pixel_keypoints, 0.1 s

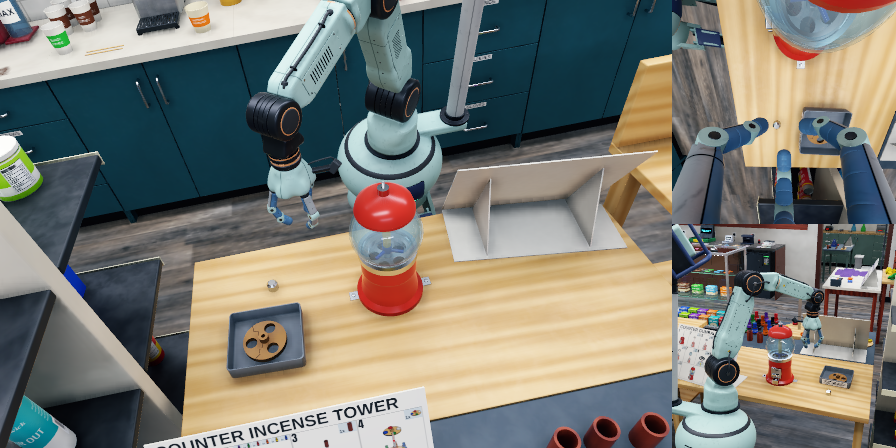R -73 -17 999, 14 68 72, -35 71 -61, 41, tips 0 -29 147, 24 14 146, -25 14 147. Base. Camera 939, -12 -70 -70

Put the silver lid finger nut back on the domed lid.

R441447538456491537448524532t500500500i500500500m500500500 B500500500
